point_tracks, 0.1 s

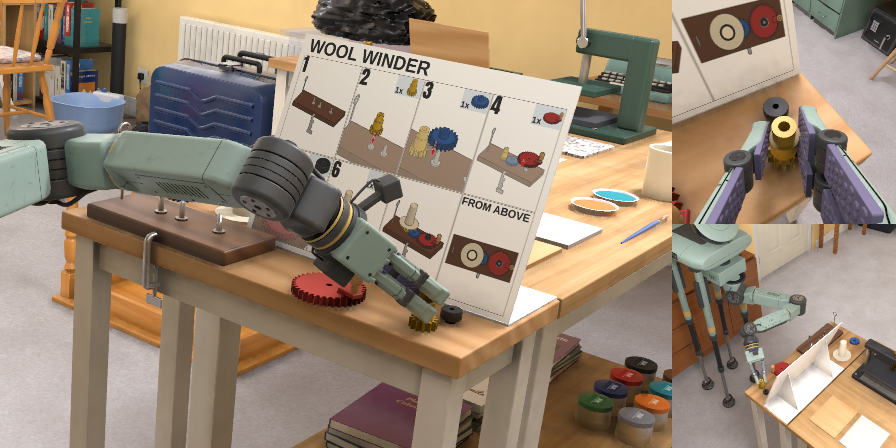R 99 83 1217, 67 53 52, 41 31 -86, 22. Base. Camera 467, 10 -95 -29
0: (351.3, 240.4, 1.155)
1: (411.1, 287.1, 1.235)
2: (428.6, 300.5, 1.199)
base: (0.000, 0.000, 0.000)

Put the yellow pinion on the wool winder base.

0: (351.7, 229.1, 1.152)
1: (416.2, 280.1, 1.222)
2: (424.5, 286.3, 1.205)
